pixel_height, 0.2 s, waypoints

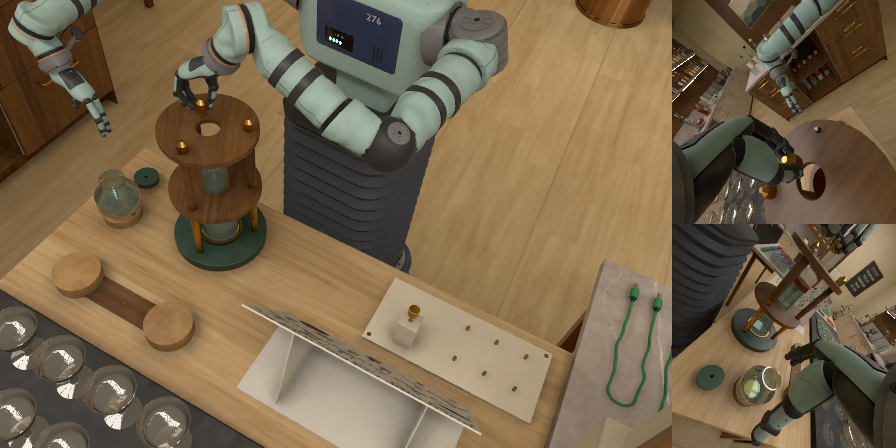R -449 883 938, 0 100 0, 73 0 -68, 81, tips 9 -12 102, 18 91 103, 4 93 105. L -190 726 826, 2 100 0, 99 -2 -14, 16, tips 14 -24 106, 18 -53 106, 4 -52 105. Base. Camera 1115, 6 79 61, 100 -8 0

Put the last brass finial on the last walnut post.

R091116232t500500500i500499501m500500500 L189087387500508501485t500491498i500504499m500504498 B500500500
